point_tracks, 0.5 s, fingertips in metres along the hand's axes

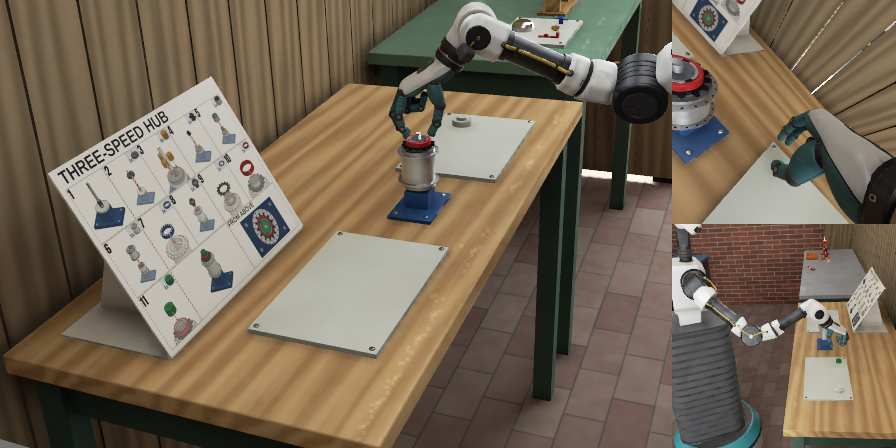R 159 -179 1776, 5 91 41, -99 0 13, 32, tips 15 25 124, 23 72 126, 6 72 125, -10 40 65, -21 39 59. Base. Camera 735, -6 -89 -45
0: (417.6, 67.3, 1.728)
1: (432.4, 129.0, 1.773)
2: (405.1, 129.3, 1.780)
3 thumb: (0.015, 0.025, 0.124)
4 index: (0.023, 0.072, 0.126)
5 middle: (0.006, 0.072, 0.125)
6 ring: (-0.010, 0.040, 0.065)
7 little: (-0.021, 0.039, 0.059)
base: (0.000, 0.000, 0.000)

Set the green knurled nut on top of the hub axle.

0: (417.9, 80.4, 1.780)
1: (434.1, 137.8, 1.835)
2: (404.0, 140.6, 1.832)
3 thumb: (0.015, 0.019, 0.124)
4 index: (0.023, 0.075, 0.126)
5 middle: (0.006, 0.074, 0.125)
6 ring: (-0.010, 0.040, 0.066)
7 little: (-0.021, 0.039, 0.060)
